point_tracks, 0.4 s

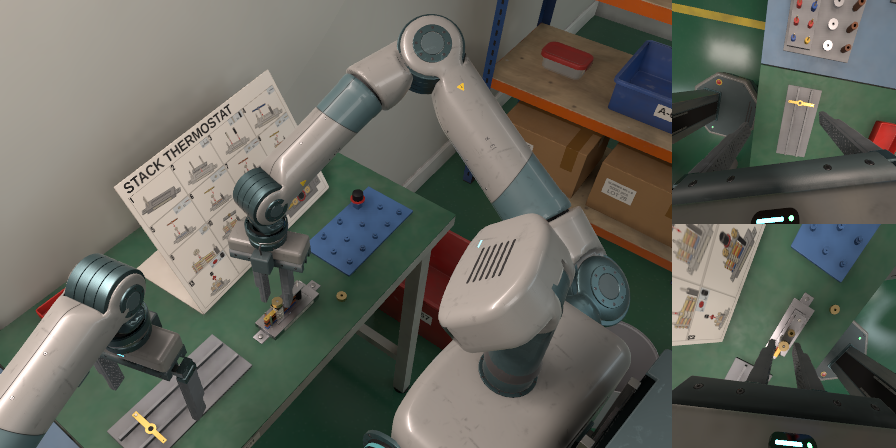R -108 132 1160, 2 67 74, 96 20 -20, 32. L -264 250 930, 1 67 74, -94 -25 24, 128. Base. Camera 1026, -1 -67 -74
0: (269.7, 253.4, 1.072)
1: (262.4, 292.0, 1.166)
2: (289.3, 298.3, 1.155)
10: (134.9, 350.5, 0.841)
11: (112.1, 377.5, 0.948)
12: (199.8, 409.3, 0.912)
base: (0.000, 0.000, 0.000)

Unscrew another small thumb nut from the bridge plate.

0: (269.6, 255.9, 1.076)
1: (262.6, 293.0, 1.172)
2: (288.4, 301.5, 1.158)
10: (135.3, 350.0, 0.841)
11: (112.5, 377.0, 0.948)
12: (200.1, 408.8, 0.912)
